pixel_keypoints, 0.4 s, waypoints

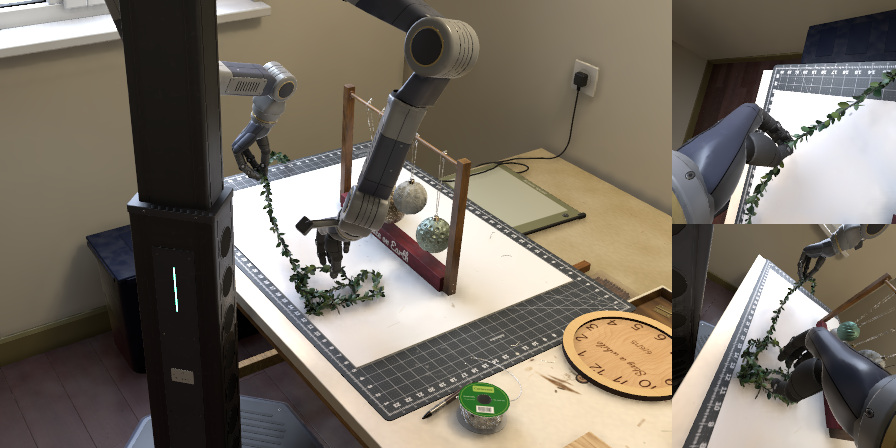R -12 80 1665, -5 82 58, -34 -56 76, 29, tips 15 24 124, 21 68 125, 4 68 125, -13 69 122, -27 71 109. L -175 -122 1987, 27 86 43, 94 -14 -31, 0, tips 15 -41 124, 22 -52 126, 6 -52 126, -12 -47 122, -28 -49 109. Camera 1088, 3 -86 -51

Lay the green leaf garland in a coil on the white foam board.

R490480504485566504495549500t500508499i500496500m500498500r500500500l500499500 L408350500t505461476i497524488m499512493r500500500
